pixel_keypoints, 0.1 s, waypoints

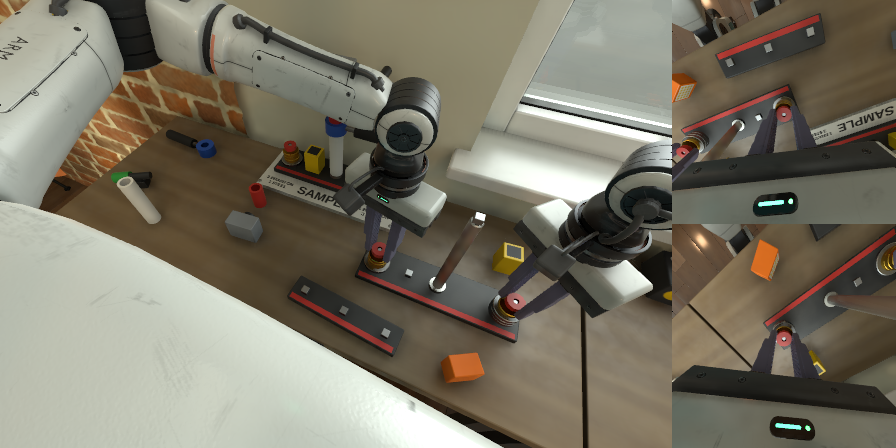R 279 118 472, 0 59 81, -36 -76 55, 26. L 76 41 527, 0 59 81, -78 -51 37, 27. Base. Head 28 54. Camera 514, 0 -59 -81

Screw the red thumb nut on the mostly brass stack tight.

R726557498678638492680588505 L552467499539514513547556484 B500500500 E497500
